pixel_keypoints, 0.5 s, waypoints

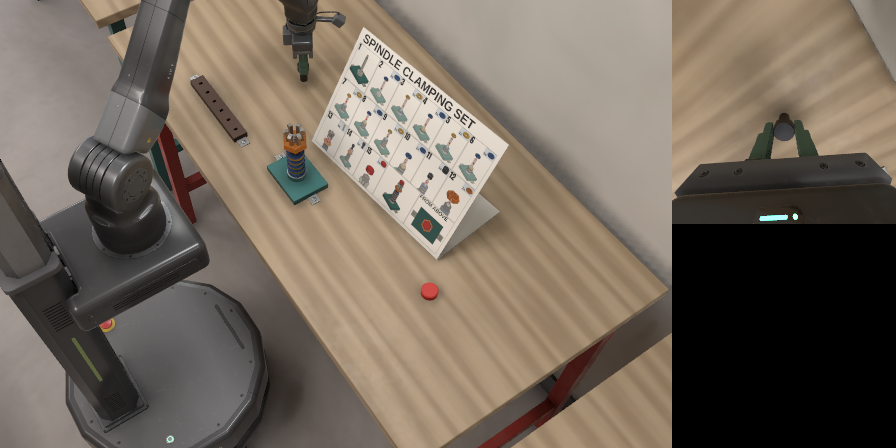R -78 -388 1871, 0 55 84, 4 84 -55, 29. Base. Camera 2249, 0 -55 -83

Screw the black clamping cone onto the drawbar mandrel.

R449228394453279399454298401 B500500500
